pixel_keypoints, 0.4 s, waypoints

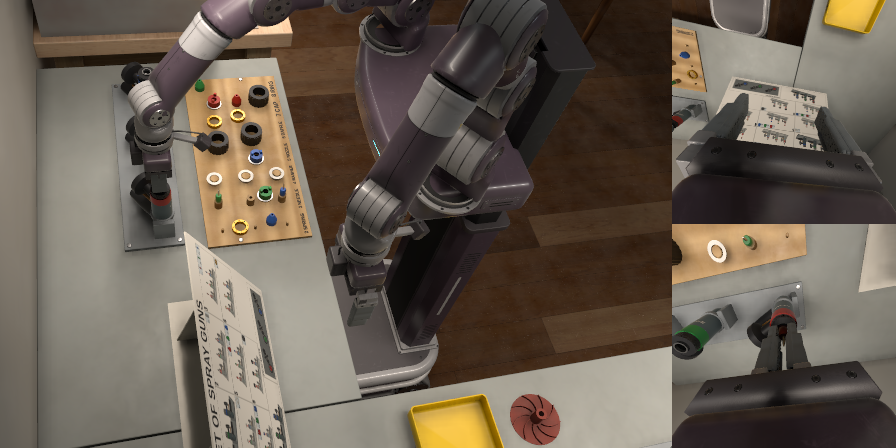R -350 -83 1395, -15 55 82, 22 83 -52, 12. L 21 102 1100, -15 55 82, 22 83 -52, 94. Base. Camera 1315, 15 -55 -82

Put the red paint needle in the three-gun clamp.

R320380502323424504324452498 L526536500 B500500500
